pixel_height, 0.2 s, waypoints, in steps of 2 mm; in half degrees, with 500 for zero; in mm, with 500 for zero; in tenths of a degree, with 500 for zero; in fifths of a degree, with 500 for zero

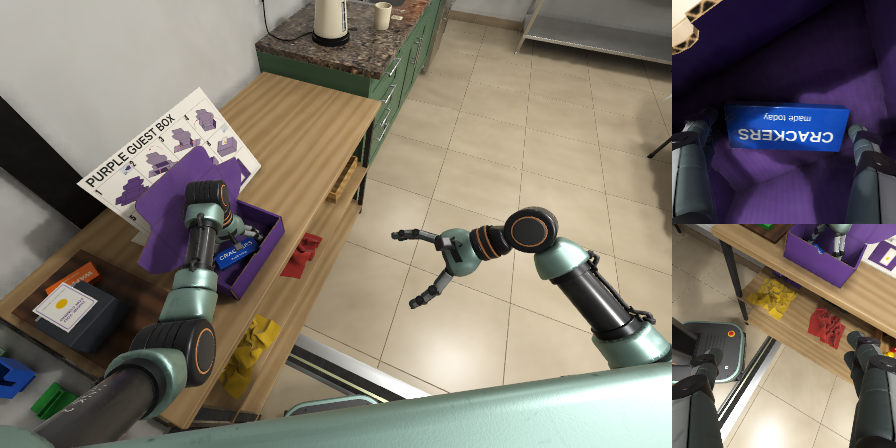R 161 549 272, -68 73 6, -13 -20 97, 126, tips 0 -74 145, 12 73 147, -12 73 147. L -268 712 401, 1 100 -1, -82 0 -58, 126, tips 0 78 144, 12 -76 146, -12 -76 146. Base. Head -7 54. Camera 1532, 1 82 57, 100 -1 0

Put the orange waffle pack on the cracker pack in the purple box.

R407267492500500500500t500500500i500501500m500500500 L236248414500500500500t500500500i500500500m500500500 B500500500
